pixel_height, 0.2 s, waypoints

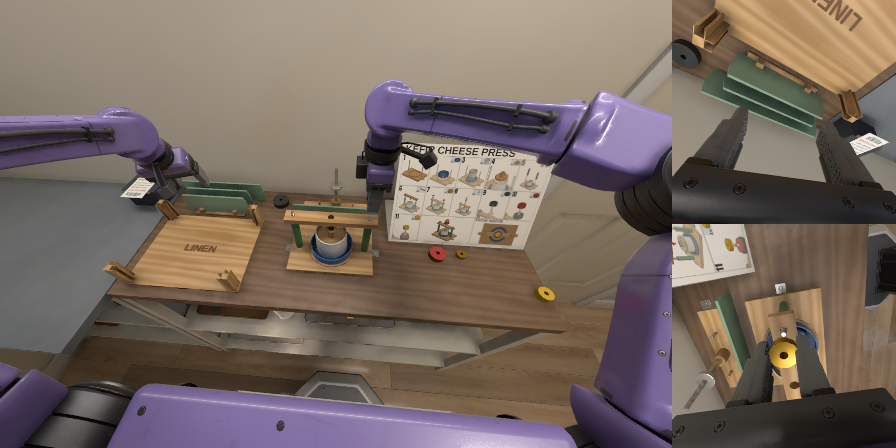R 88 375 374, 0 100 0, -7 0 -100, 27. L -391 393 459, -11 91 41, -96 0 -27, 74. Base. Camera 603, 0 78 63, 100 0 0

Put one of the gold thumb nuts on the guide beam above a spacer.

R371205213500500500491 L188182210 B500500500
